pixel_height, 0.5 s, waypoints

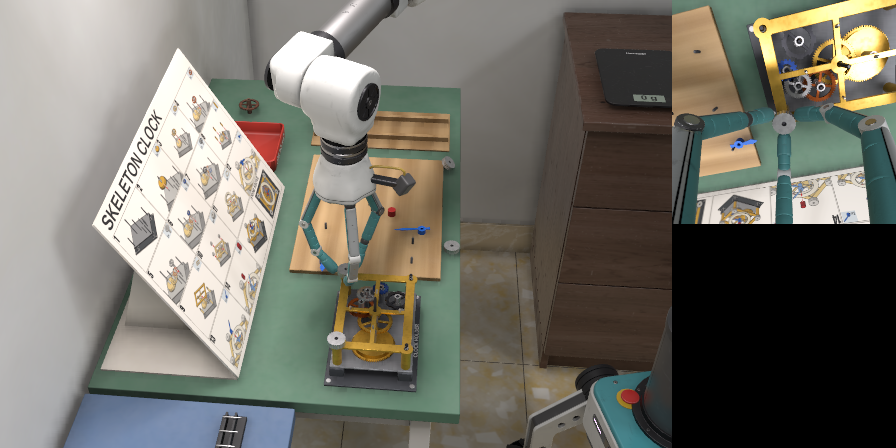R -3 874 935, 0 100 1, -75 0 -66, 24, tips 0 -19 200, 16 10 200, -15 9 200. Base. Camera 946, -1 65 76, 100 2 0

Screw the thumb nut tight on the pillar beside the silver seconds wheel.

R345267072500557500480t500513495i483491493m516490493 B500500500
